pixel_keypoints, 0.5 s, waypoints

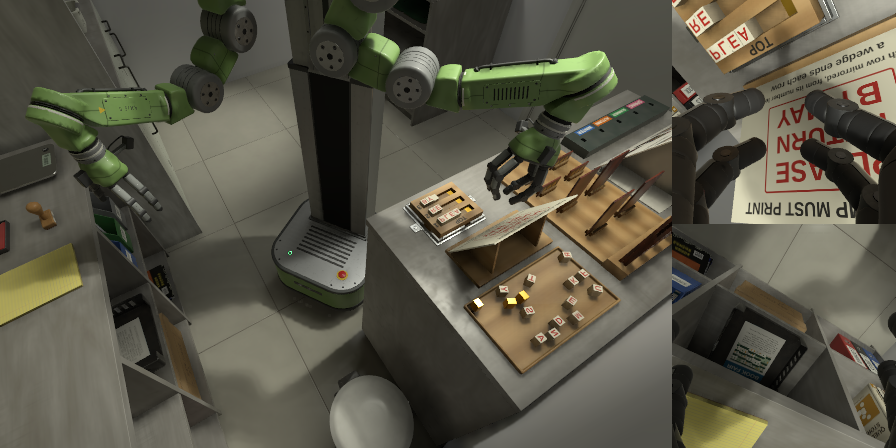R -498 -53 832, 4 60 80, 89 34 -30, 126, tips 18 -74 147, 18 74 147, -18 74 147, -18 -74 147. L 373 -72 772, -27 73 63, 96 21 18, 24, tips 18 20 147, 18 -20 147, -18 -20 146, -18 20 147. Base. Camera 736, -4 -60 -80

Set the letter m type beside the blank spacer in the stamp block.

R265411500273451500316480500 L756381334727446386716464364t500500500i500500500m500500500r500500500 B500500500
